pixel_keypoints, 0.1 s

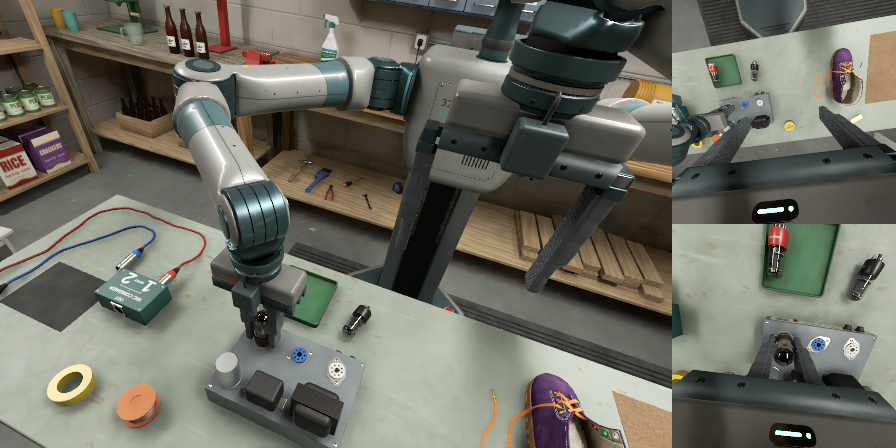R -124 187 557, -10 77 63, 93 29 -21, 32. L 141 34 352, -10 77 63, 93 29 -22, 128. Camera 575, 10 -77 -63

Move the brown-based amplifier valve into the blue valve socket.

R424586487416649487437662490 L679393503702578502564514502
